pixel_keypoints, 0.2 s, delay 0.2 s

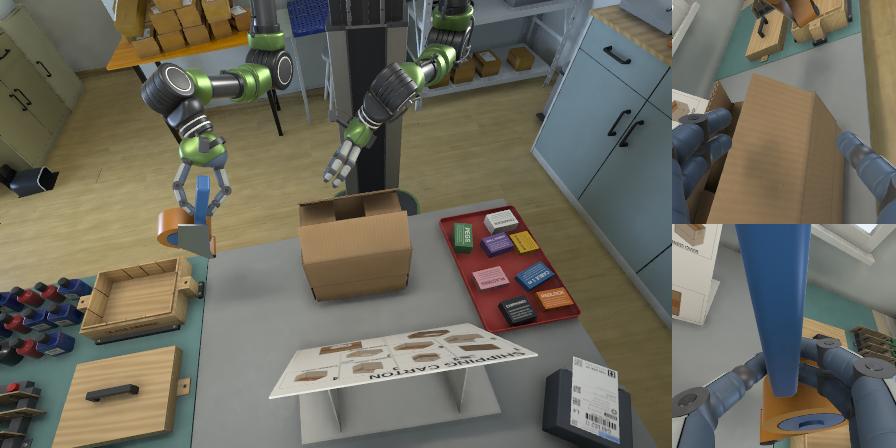R -272 -31 680, -6 100 -2, -89 -6 -45, 15, tips 0 -18 145, 12 15 146, -12 14 146. L -13 -115 800, -55 82 16, -13 -27 95, 85, tips 0 52 146, 12 -50 147, -12 -50 147. Base. Camera 1611, -11 -60 -79

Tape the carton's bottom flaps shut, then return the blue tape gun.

R392355493397440449387440471t500528487i500474486m500474485 L543389405494438391521474410t500500500i500500500m500500500 B500500500
